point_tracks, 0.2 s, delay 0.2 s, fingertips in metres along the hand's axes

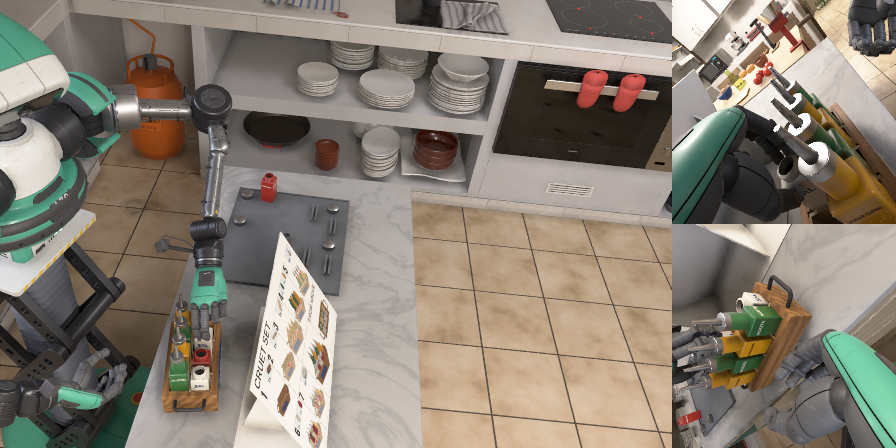R -454 280 1286, 30 -55 78, 56 76 32, 30, tips 15 24 125, 21 70 125, 4 69 125, -12 70 122, -28 72 109. L -289 233 1392, 0 93 38, -10 -38 92, 28, tips 14 -22 125, 23 -65 125, 6 -66 126, -10 -43 56, -22 -42 50. Base. Camera 1232, 9 -75 -66
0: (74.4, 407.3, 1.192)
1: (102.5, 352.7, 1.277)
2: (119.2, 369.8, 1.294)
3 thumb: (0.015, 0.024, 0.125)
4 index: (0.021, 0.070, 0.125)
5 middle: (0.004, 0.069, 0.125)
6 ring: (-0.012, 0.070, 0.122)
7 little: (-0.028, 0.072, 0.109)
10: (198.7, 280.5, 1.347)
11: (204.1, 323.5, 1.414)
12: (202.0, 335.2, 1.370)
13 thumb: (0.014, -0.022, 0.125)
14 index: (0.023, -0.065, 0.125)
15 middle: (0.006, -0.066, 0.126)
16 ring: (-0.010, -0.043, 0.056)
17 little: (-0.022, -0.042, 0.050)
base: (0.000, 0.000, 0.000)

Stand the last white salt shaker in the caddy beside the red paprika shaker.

0: (74.3, 407.3, 1.192)
1: (102.4, 352.7, 1.277)
2: (119.2, 369.8, 1.294)
3 thumb: (0.015, 0.024, 0.124)
7 little: (-0.028, 0.071, 0.109)
10: (198.7, 283.9, 1.354)
11: (203.8, 328.3, 1.415)
12: (202.4, 336.4, 1.384)
13 thumb: (0.016, -0.044, 0.119)
14 index: (0.022, -0.054, 0.123)
15 middle: (0.006, -0.056, 0.122)
16 ring: (-0.011, -0.042, 0.056)
